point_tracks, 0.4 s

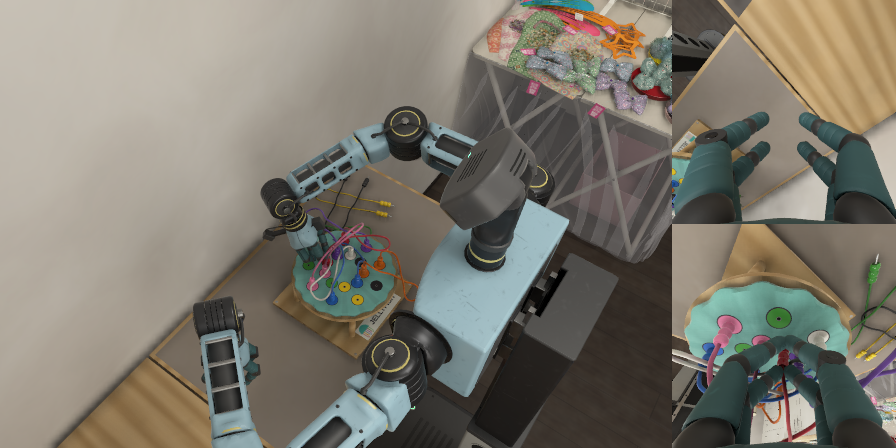R -41 71 1470, 36 57 74, -3 -79 62, 0, tips 18 -4 132, 19 7 134, -19 7 132, -19 -8 131. L -202 293 1201, -1 61 79, -98 14 -12, 30, tips 18 23 131, 19 -23 131, -19 -23 131, -19 23 131. Base. Camera 1360, 0 -61 -79
0: (297.6, 224.2, 1.381)
1: (318.0, 255.9, 1.464)
2: (317.8, 249.1, 1.476)
3: (0.018, -0.004, 0.132)
4: (0.019, 0.007, 0.134)
5: (-0.019, 0.007, 0.132)
6: (-0.019, -0.008, 0.131)
10: (223.5, 344.7, 1.106)
11: (219.2, 374.8, 1.198)
12: (244.6, 370.4, 1.204)
13: (0.018, 0.023, 0.131)
14: (0.019, -0.023, 0.131)
15: (-0.019, -0.023, 0.131)
16: (-0.019, 0.023, 0.131)
base: (0.000, 0.000, 0.000)

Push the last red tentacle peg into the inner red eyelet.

0: (298.2, 224.5, 1.385)
1: (317.6, 256.3, 1.469)
2: (317.4, 249.5, 1.481)
3: (0.018, 0.008, 0.126)
4: (0.019, -0.015, 0.123)
5: (-0.019, -0.013, 0.123)
6: (-0.019, 0.009, 0.123)
10: (221.4, 343.8, 1.109)
11: (217.4, 374.1, 1.201)
12: (242.7, 369.7, 1.206)
